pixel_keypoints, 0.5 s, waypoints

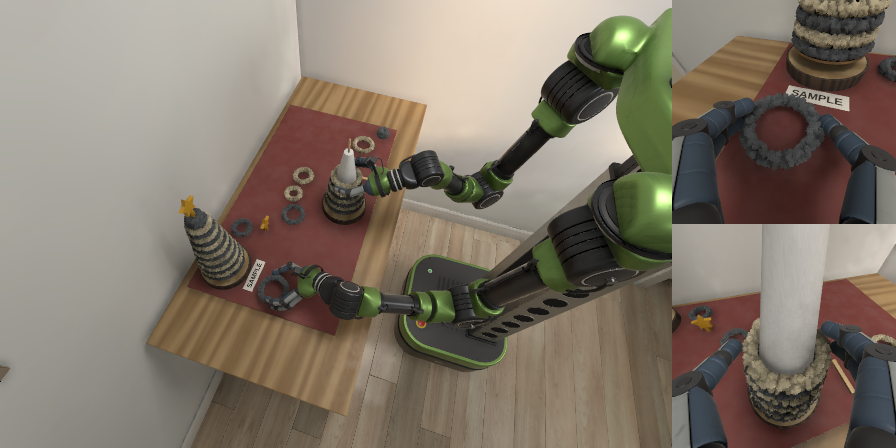R 35 -144 974, -74 -24 63, 54 -77 35, 89, tips 0 -54 145, 12 46 147, -12 57 146. L -176 181 936, -91 22 35, 3 -81 59, 74, tips 0 46 146, 12 -39 147, -12 -50 147. Base. Camera 1771, 3 -50 -86

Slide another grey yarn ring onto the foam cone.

R548413435501427441526382449t500490500i500516500m500505500 L493522424454518424451555431t500492499i500501500m500512500 B500500500
